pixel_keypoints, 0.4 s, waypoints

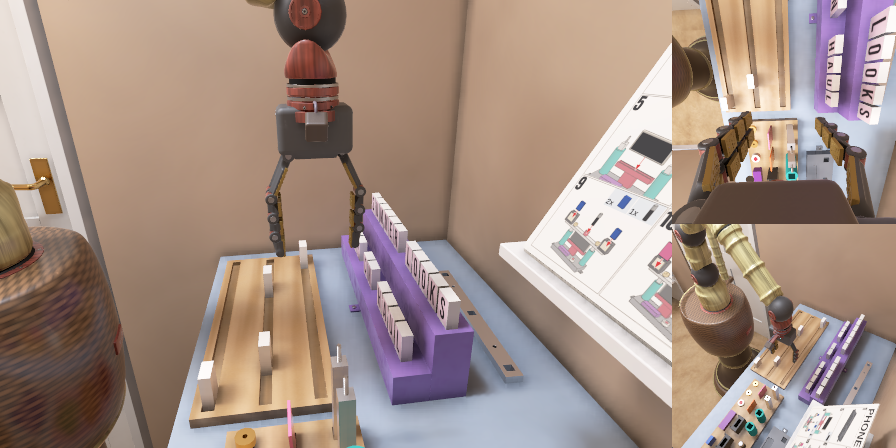R -26 19 573, 1 92 38, 99 -6 12, 90. Base. Camera 1303, -2 -93 -38

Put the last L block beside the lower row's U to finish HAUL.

done
